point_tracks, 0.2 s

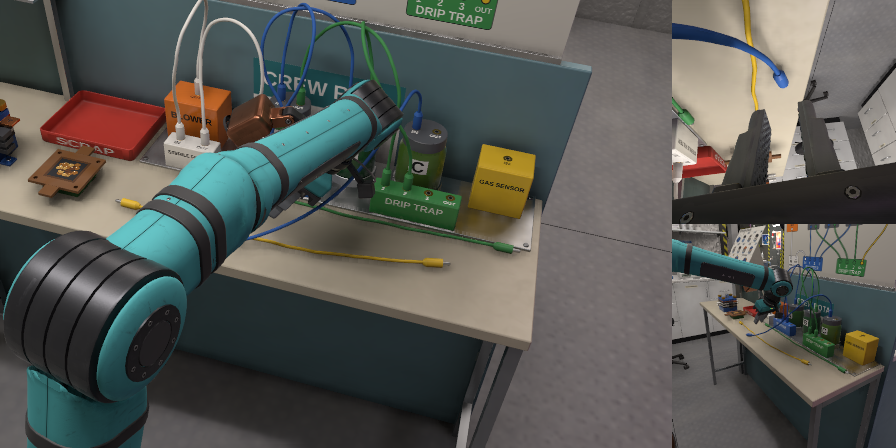R -99 -33 1149, -65 56 52, -3 67 -74, 23. Camera 860, 7 -74 -67
0: (321.0, 157.8, 1.086)
1: (275.1, 194.0, 1.165)
2: (272.7, 211.2, 1.133)

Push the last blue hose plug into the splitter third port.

0: (280.0, 165.6, 1.103)
1: (240.4, 203.2, 1.184)
2: (237.7, 220.5, 1.152)
